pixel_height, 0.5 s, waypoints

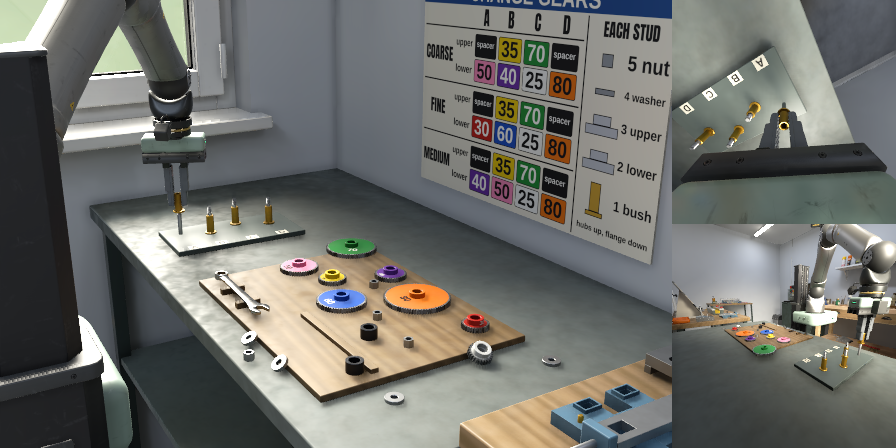R -299 423 1432, 0 100 0, -100 0 -8, 13. Base. Camera 506, 0 32 95, 100 1 0

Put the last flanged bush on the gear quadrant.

R178204069501500500487 B500500500
